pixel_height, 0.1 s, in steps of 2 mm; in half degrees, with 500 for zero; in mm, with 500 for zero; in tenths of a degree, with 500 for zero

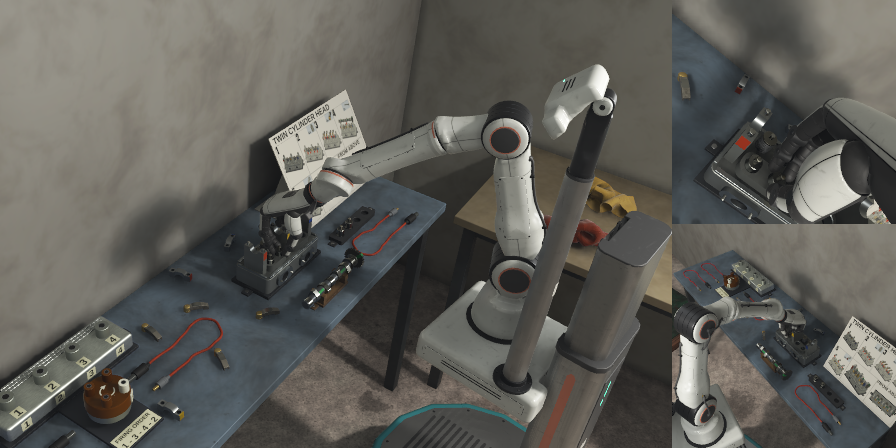R -39 1207 1537, 0 100 0, -88 0 47, 12, tips 22 48 176, 34 82 178, 8 81 177, -15 61 79, -32 60 72. Base. Camera 2146, 5 59 81, 100 -9 0

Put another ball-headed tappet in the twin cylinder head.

R279246470500500500502t500499500i500502500m500502500r500500500l501499500
